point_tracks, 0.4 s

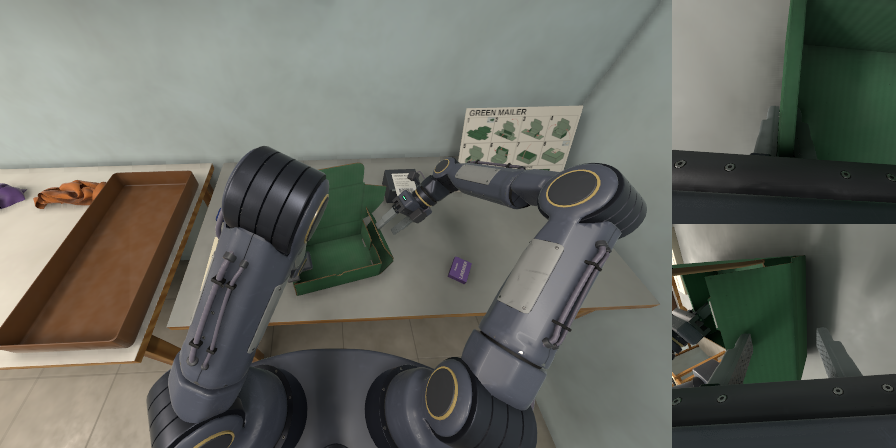R 156 10 764, -63 61 49, 73 23 64, 65. L -132 136 781, -11 26 96, 96 -21 17, 9. Base. Head 0 52. Camera 721, 0 -61 -79
0: (418.5, 200.1, 0.706)
1: (378.3, 222.9, 0.737)
2: (395.2, 229.4, 0.792)
10: (289.3, 263.2, 0.666)
11: (296.5, 266.2, 0.783)
12: (287.0, 268.5, 0.778)
base: (0.000, 0.000, 0.000)
head: (0.001, 0.909)

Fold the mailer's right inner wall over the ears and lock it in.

0: (399.4, 211.4, 0.722)
1: (359.3, 231.6, 0.743)
2: (375.6, 238.8, 0.802)
10: (290.0, 264.8, 0.670)
11: (296.5, 266.6, 0.788)
12: (287.7, 268.8, 0.783)
head: (0.001, 0.907)
